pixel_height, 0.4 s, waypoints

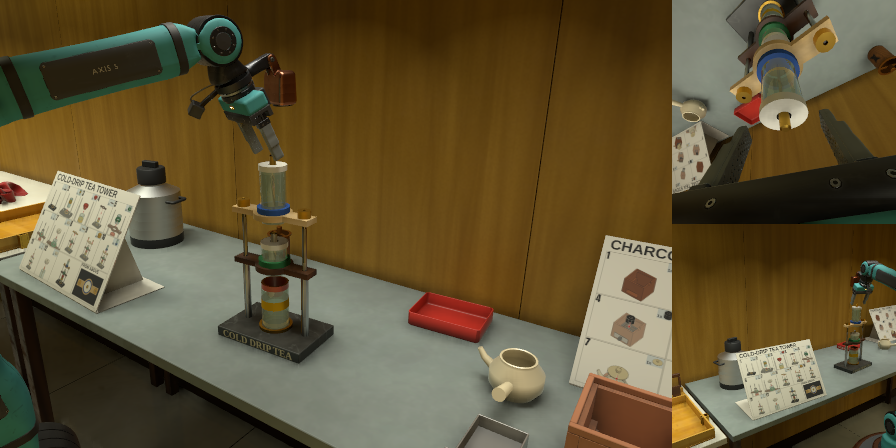R -136 188 1022, 36 90 26, -59 0 81, 74. Base. Camera 610, 0 32 95, 100 -1 0

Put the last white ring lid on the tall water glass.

R226141444500500500536 B500500500
